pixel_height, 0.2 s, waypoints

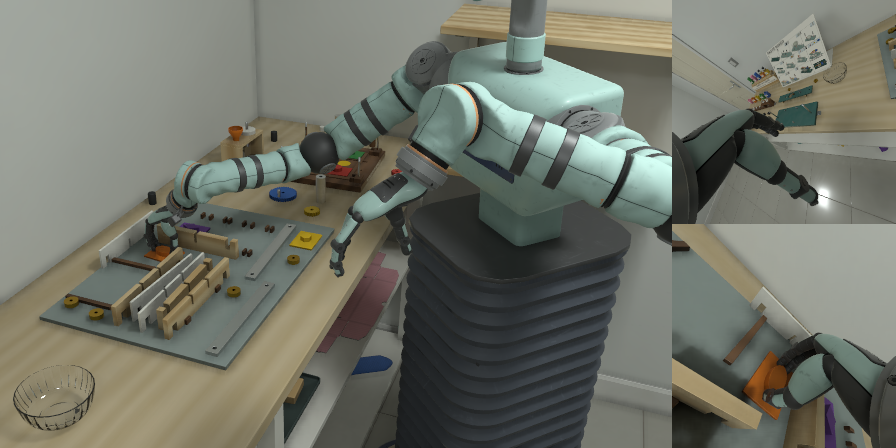R -362 799 1347, 0 100 0, -88 0 47, 34, tips 13 15 104, 18 62 105, 3 61 105. L 54 466 775, 0 100 0, 91 0 42, 81, tips 13 10 103, 18 -89 104, 3 -90 105. Base. Camera 828, 1 48 88, 100 -2 0

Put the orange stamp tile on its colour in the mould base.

R162244037500500500485t501509499i499494499m500498500 L371255361 B500500500
